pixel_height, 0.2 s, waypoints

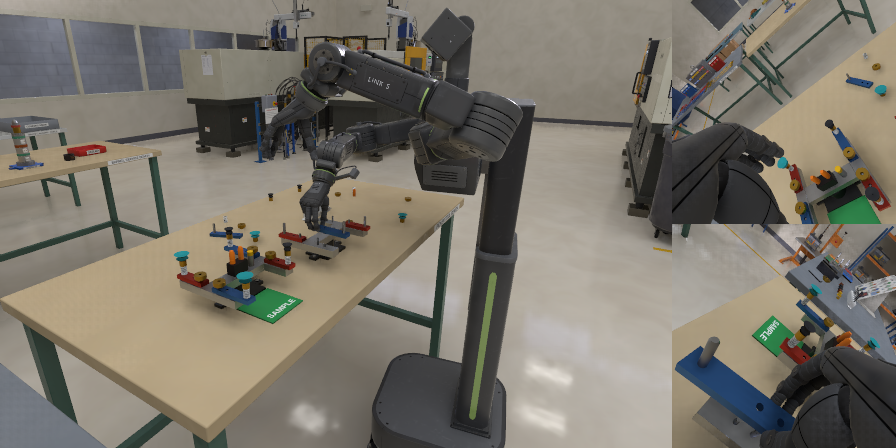R -46 405 1045, 4 100 -2, -52 0 -85, 19, tips 12 23 104, 19 54 105, 5 55 105, -9 35 47, -18 35 42. L -91 172 855, 0 100 0, 93 0 -37, 81, tips 13 10 103, 18 -89 104, 3 -89 105, -11 -90 102, -24 -88 86. Base. Camera 521, 0 36 93, 100 0 0

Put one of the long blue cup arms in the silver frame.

R318229106499500500486t503523491i499489496m499489495r500500500l501499501 L292153349500500500500 B500500500
